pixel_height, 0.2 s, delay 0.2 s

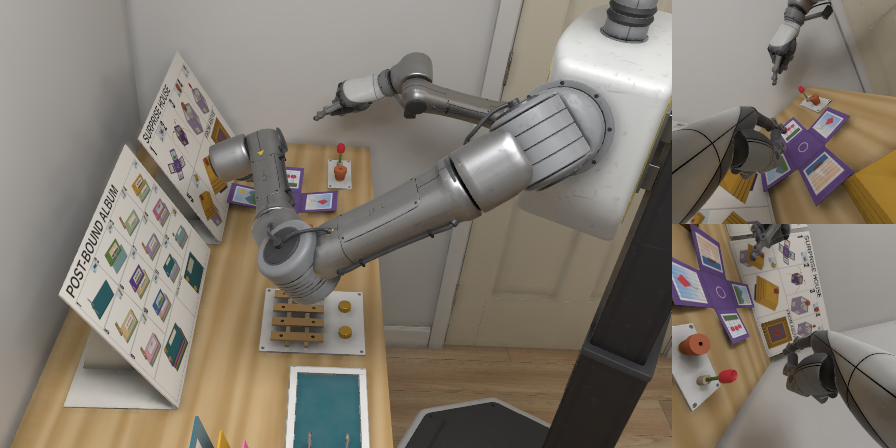R 65 832 1533, -31 79 53, -94 -18 -29, 0, tips 27 86 101, 31 119 131, 6 42 75, -11 41 63. L -105 876 1236, 5 97 22, -21 22 -95, 0, tips 27 -85 103, 31 -115 134, 5 -43 70, -11 -41 64. Base. Camera 975, 4 61 79, 100 -6 0

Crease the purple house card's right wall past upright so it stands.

R330123143444508497500t500500500m501500498r500500500 L264191099t500500500i501496498m501500499r500500500 B500500500
